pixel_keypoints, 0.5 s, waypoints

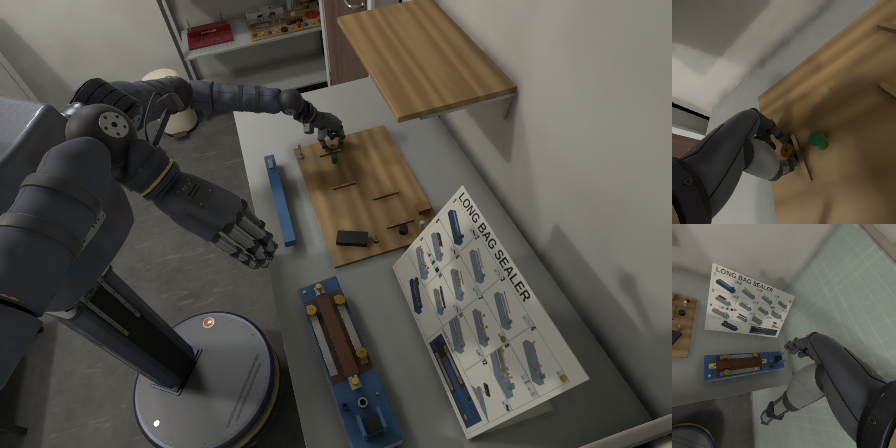R -152 22 614, 8 59 80, 95 20 -24, 96, tips 15 -12 123, 21 106 124, 4 106 125, -13 107 122, -28 104 102. L -11 -253 1320, 8 59 80, -94 32 -15, 12, tips 15 -29 125, 15 -68 125, 6 -43 74, -10 -40 66, -22 -39 60. Camera 931, -8 -59 -80

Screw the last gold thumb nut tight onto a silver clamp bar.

R373441500 L492338500493384501498381499t500490498i501509498m500500498r500500498l501500498
